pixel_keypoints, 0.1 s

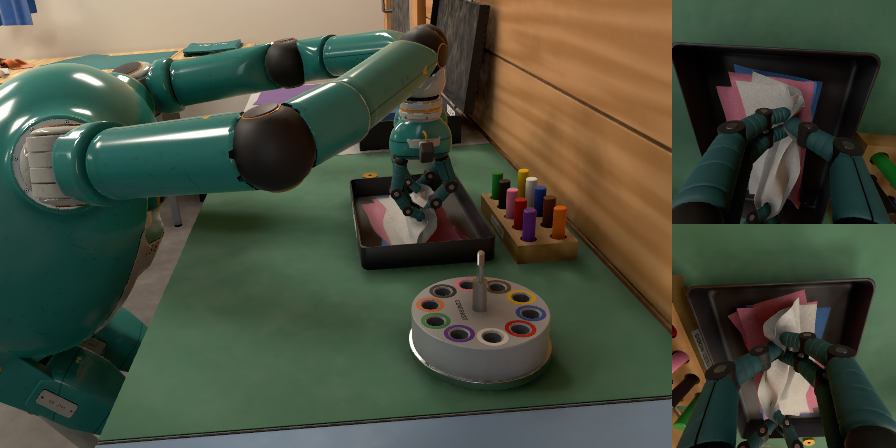R 130 -21 942, 6 91 41, -100 7 -2, 0, tips 0 -11 143, 12 4 142, -12 0 146. L 144 -74 1095, -1 91 41, 100 -1 4, 0, tips 0 10 142, 12 -1 143, -12 -1 146. Base. Camera 433, -7 -91 -40

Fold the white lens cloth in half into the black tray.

R576360497583473497571474497t500521488i500490495m500478487 L580336499584434499572436499t500480489i500514492m500522487
